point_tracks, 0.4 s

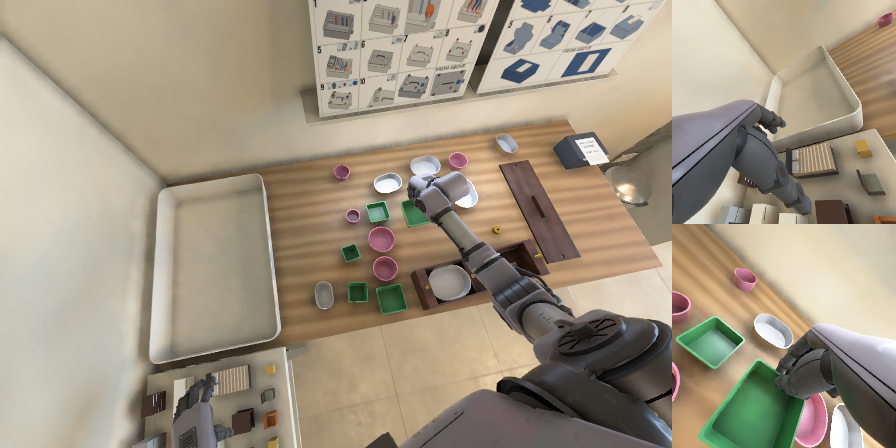R 266 -84 945, 4 48 88, -29 -83 47, 0, tips 15 43 124, 21 55 125, 5 53 125, -11 40 62, -27 38 55. L -265 412 620, -6 28 96, 51 83 -21, 96, tips 15 12 123, 26 -105 124, 5 -106 125, -16 -106 122, -40 -102 103. Base. Head -31 68. Camera 1731, 0 -38 -92
0: (421.0, 176.6, 0.840)
1: (414.1, 200.9, 0.940)
2: (411.7, 196.3, 0.950)
3: (0.015, 0.043, 0.124)
4: (0.021, 0.055, 0.125)
5: (0.005, 0.053, 0.125)
6: (-0.011, 0.040, 0.062)
7: (-0.027, 0.038, 0.055)
10: (194.5, 429.7, 0.505)
11: (228.4, 432.0, 0.608)
12: (206.4, 381.8, 0.632)
13: (0.015, 0.012, 0.123)
14: (0.026, -0.105, 0.124)
15: (0.005, -0.106, 0.125)
16: (-0.016, -0.106, 0.122)
17: (-0.040, -0.102, 0.103)
base: (0.000, 0.000, 0.000)
head: (-0.548, 1.179)

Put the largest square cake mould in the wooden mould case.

0: (448.8, 186.8, 0.786)
1: (440.5, 210.4, 0.888)
2: (435.6, 206.4, 0.896)
3: (0.021, 0.081, 0.101)
4: (0.019, 0.034, 0.115)
5: (0.005, 0.036, 0.113)
6: (-0.011, 0.041, 0.057)
7: (-0.027, 0.039, 0.052)
10: (194.8, 429.5, 0.505)
11: (228.5, 431.8, 0.608)
12: (206.5, 381.7, 0.632)
head: (-0.545, 1.179)
